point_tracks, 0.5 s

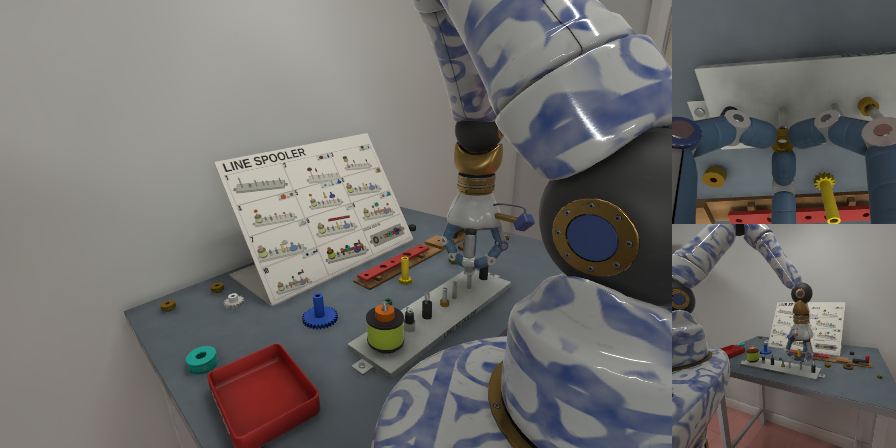R 247 82 684, 7 93 35, -99 10 -8, 12, tips 0 -15 132, 11 6 132, -12 7 132. Base. Camera 1185, -8 -94 -35
0: (473.3, 205.8, 0.642)
1: (477.4, 266.8, 0.686)
2: (460.8, 268.7, 0.683)
3: (0.000, -0.015, 0.132)
4: (0.011, 0.006, 0.132)
5: (-0.012, 0.007, 0.132)
base: (0.000, 0.000, 0.000)

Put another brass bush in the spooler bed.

0: (473.0, 210.5, 0.645)
1: (474.0, 271.2, 0.688)
2: (463.5, 272.4, 0.687)
3: (0.000, -0.012, 0.130)
4: (0.008, 0.004, 0.129)
5: (-0.009, 0.006, 0.130)
